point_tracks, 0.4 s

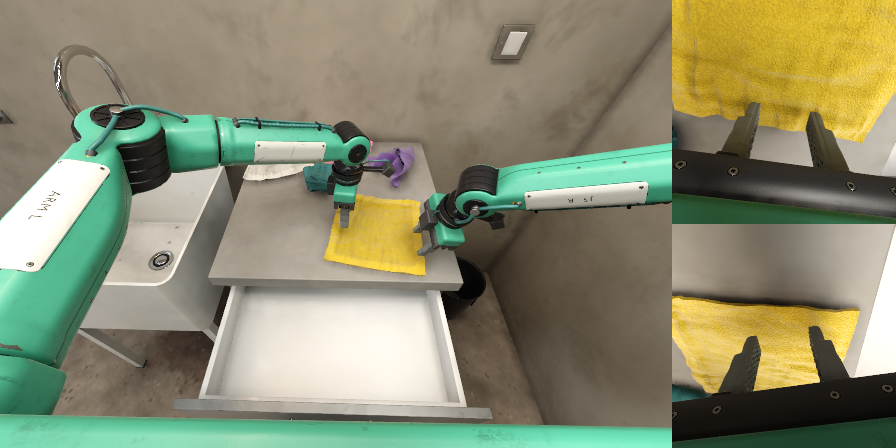R 202 39 679, -23 46 86, 3 88 -47, 48. L 25 -23 735, 0 68 74, -14 73 -67, 46. Base. Camera 1457, 0 -66 -75
0: (448.7, 214.8, 0.577)
1: (417.4, 226.6, 0.695)
2: (422.3, 252.8, 0.663)
10: (346.3, 177.2, 0.646)
11: (343.3, 223.6, 0.713)
12: (346.3, 205.4, 0.757)
base: (0.000, 0.000, 0.000)

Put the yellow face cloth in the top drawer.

0: (430.6, 194.0, 0.618)
1: (414.4, 216.8, 0.733)
2: (416.4, 238.5, 0.691)
10: (346.1, 177.2, 0.651)
11: (342.5, 223.5, 0.717)
12: (346.4, 204.2, 0.763)
